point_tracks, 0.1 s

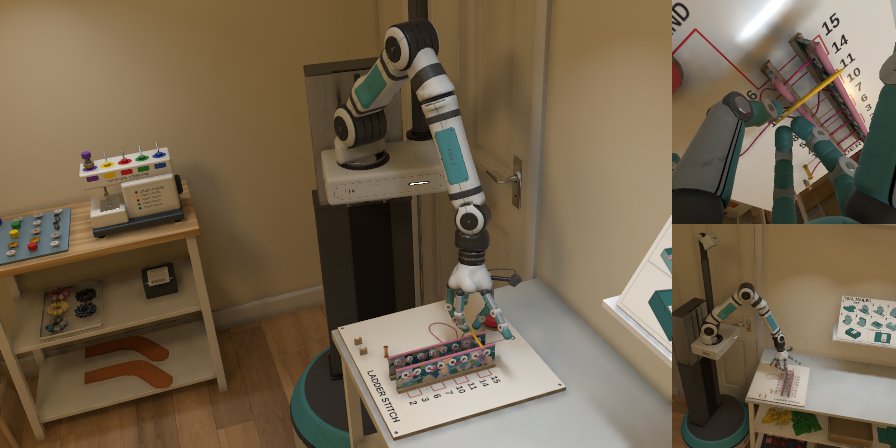R 306 231 1637, 1 97 23, -97 7 -24, 14, tips 0 -15 146, 113 -37 129, 8 12 146, -9 12 146, -112 -36 130. Base. Camera 1095, -9 -87 -48
0: (470.2, 273.5, 1.609)
1: (475.3, 322.7, 1.641)
2: (461.6, 324.2, 1.633)
3: (0.000, -0.015, 0.146)
4: (0.113, -0.037, 0.129)
5: (0.008, 0.012, 0.146)
6: (-0.009, 0.012, 0.146)
7: (-0.112, -0.036, 0.130)
base: (0.000, 0.000, 0.000)

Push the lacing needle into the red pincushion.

0: (470.4, 275.8, 1.612)
1: (475.5, 324.9, 1.644)
2: (461.7, 326.4, 1.636)
4: (0.113, -0.036, 0.129)
5: (0.009, 0.012, 0.146)
6: (-0.008, 0.011, 0.146)
